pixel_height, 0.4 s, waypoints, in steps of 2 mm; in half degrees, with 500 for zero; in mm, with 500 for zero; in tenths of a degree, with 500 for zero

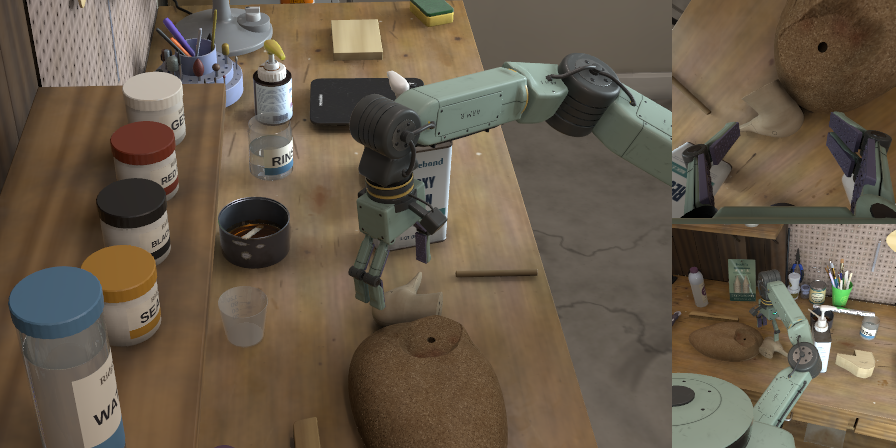R 83 986 1218, 9 100 -2, -66 5 -75, 105. Base. Camera 1980, 0 59 81, 100 0 0

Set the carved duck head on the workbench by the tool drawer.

R389280487497524494499 B500500500
